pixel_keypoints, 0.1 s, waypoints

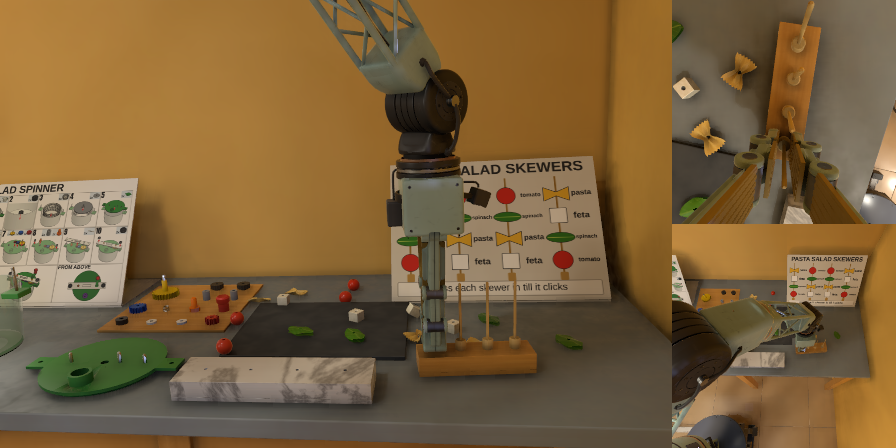R 146 163 839, 7 98 21, -5 21 -98, 14. Base. Camera 404, -6 -98 -21

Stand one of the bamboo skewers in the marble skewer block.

R592515491595628484596636500 B500500500
